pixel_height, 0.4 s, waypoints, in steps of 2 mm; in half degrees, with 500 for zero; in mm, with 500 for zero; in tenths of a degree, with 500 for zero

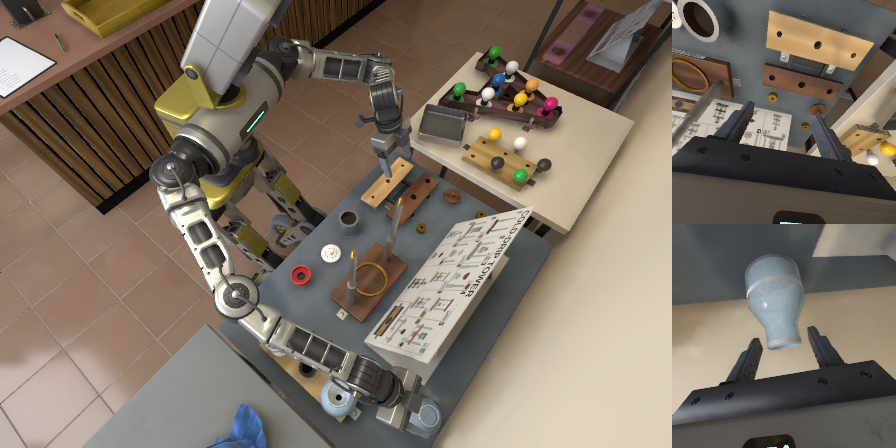R 181 906 28, 70 64 -32, 41 0 91, 64. L 154 806 646, 26 94 -21, 64 0 77, 80. Base. Camera 1729, -2 87 49, 100 2 0

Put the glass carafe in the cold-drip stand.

R427414410499500500497 L397162461
